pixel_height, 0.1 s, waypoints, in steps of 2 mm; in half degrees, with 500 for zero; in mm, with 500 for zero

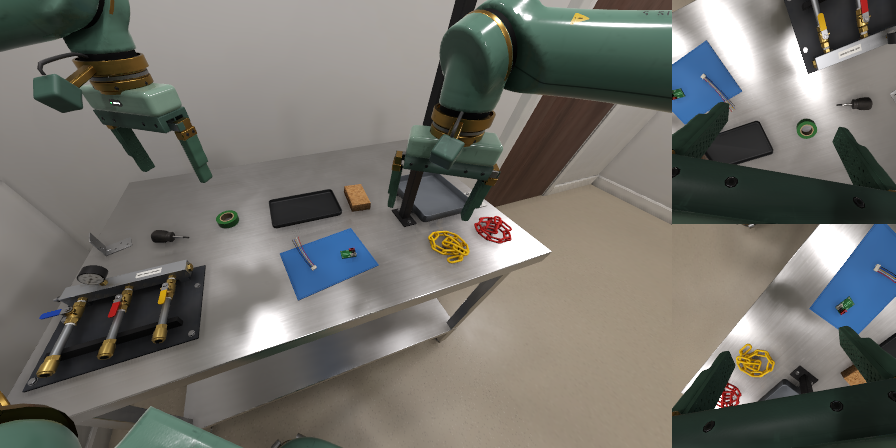R 156 243 292, 0 100 0, -96 0 28, 110. L -272 196 333, 0 100 0, -96 0 28, 110. Camera 1283, 0 70 71, 100 0 0

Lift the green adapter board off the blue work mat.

R427204520500500500460 L172167543500500500460
